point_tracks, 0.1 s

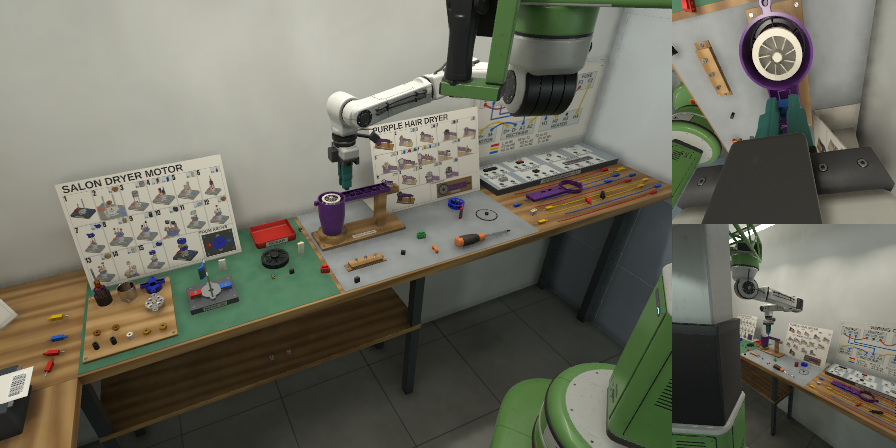R 28 -124 1279, 3 83 55, -38 -50 78, 12. Base. Camera 793, -3 -83 -55
0: (343.5, 143.2, 1.213)
1: (346.5, 183.5, 1.266)
2: (342.2, 178.9, 1.291)
base: (0.000, 0.000, 0.000)

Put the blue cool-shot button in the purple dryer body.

0: (344.0, 148.7, 1.222)
1: (346.2, 187.7, 1.280)
2: (343.4, 184.7, 1.296)
